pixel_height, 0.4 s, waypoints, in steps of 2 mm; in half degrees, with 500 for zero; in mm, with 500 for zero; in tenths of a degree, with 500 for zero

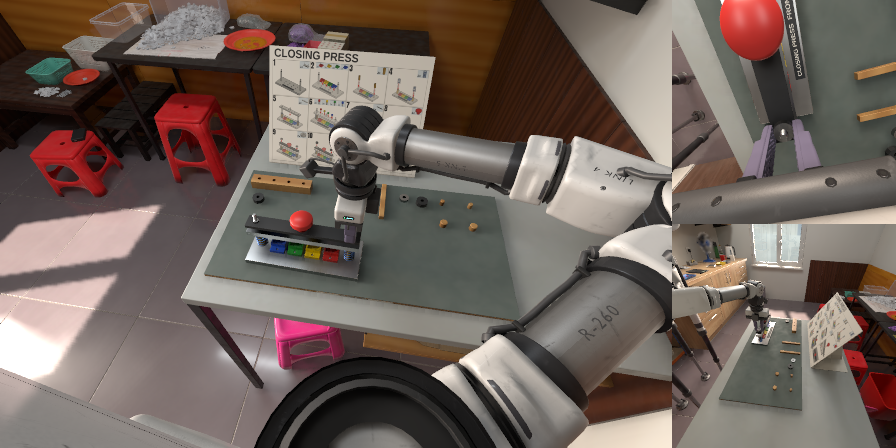R 31 497 380, 0 100 0, 19 0 98, 22. Base. Camera 1415, 0 78 63, 100 0 0

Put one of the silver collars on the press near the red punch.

R351230459500500499514 B500500500
